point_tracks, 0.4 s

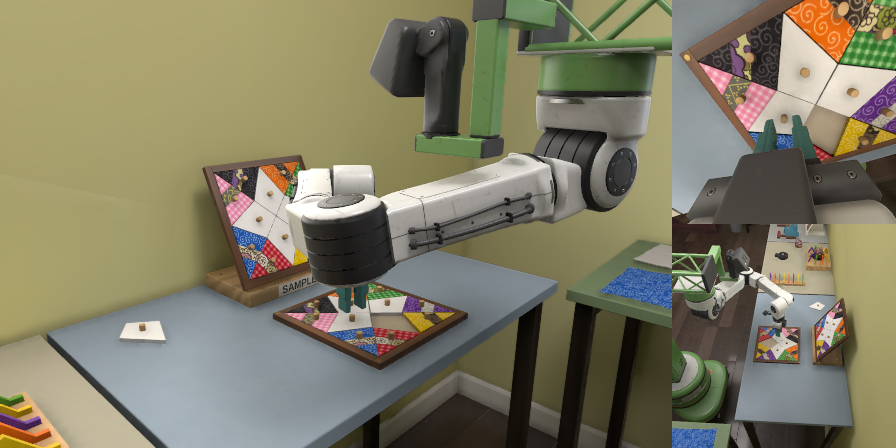R 31 149 985, 0 96 26, 84 -14 52, 25. Base. Camera 1290, 0 -97 -26
0: (352.1, 240.9, 0.953)
1: (341.5, 304.1, 0.973)
2: (361.0, 299.0, 0.996)
base: (0.000, 0.000, 0.000)

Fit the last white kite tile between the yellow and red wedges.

0: (352.3, 237.2, 0.951)
1: (341.6, 300.7, 0.971)
2: (361.2, 295.7, 0.994)
